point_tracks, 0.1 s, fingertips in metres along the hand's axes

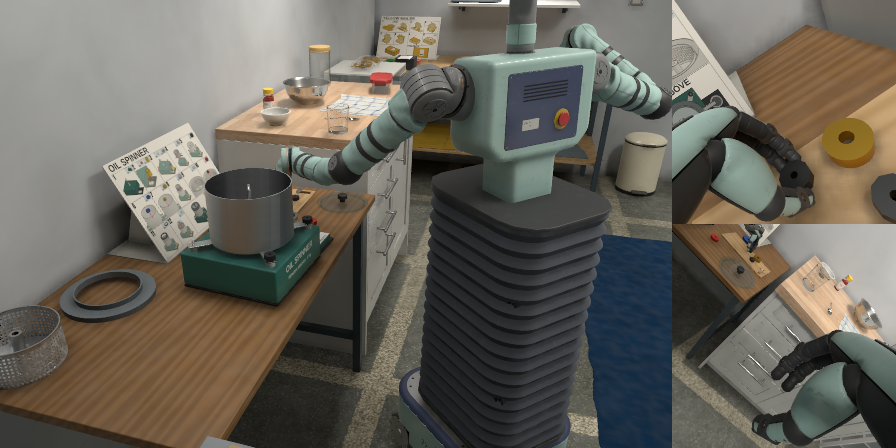R 632 -401 1796, 1 90 44, -95 -13 29, 33, tips 12 16 105, 21 62 105, 5 62 105. L -201 -77 1864, 12 74 66, 95 10 -29, 22, tips 13 -18 104, 20 -52 105, 5 -52 105. Base. Camera 1501, -1 -90 -43
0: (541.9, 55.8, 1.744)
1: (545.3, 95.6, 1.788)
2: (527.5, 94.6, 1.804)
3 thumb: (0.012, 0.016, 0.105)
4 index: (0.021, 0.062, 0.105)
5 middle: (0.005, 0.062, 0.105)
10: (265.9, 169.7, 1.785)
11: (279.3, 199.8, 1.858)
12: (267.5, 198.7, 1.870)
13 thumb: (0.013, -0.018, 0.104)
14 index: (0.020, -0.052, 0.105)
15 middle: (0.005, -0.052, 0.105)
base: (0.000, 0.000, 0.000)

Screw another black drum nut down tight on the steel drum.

0: (541.8, 55.8, 1.744)
1: (545.2, 95.6, 1.788)
2: (527.4, 94.6, 1.804)
10: (265.7, 167.7, 1.782)
11: (277.2, 197.9, 1.857)
12: (269.6, 197.1, 1.865)
13 thumb: (0.013, -0.030, 0.102)
14 index: (0.019, -0.046, 0.104)
15 middle: (0.005, -0.046, 0.103)
